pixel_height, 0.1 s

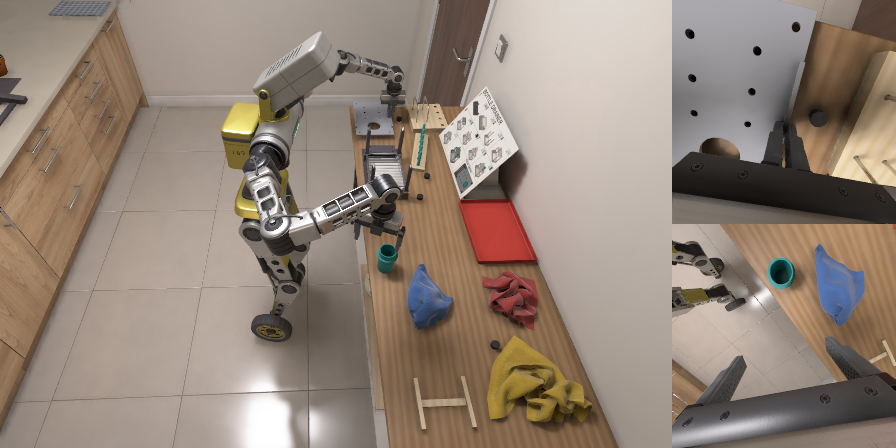R 147 956 763, 0 100 0, 93 0 -36, 110. L 296 1192 1724, 1 100 0, 100 -1 3, 6. Base. Camera 1238, 2 76 65, 100 -3 0

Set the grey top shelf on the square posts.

R376240282 L390106093500500500495 B500500500
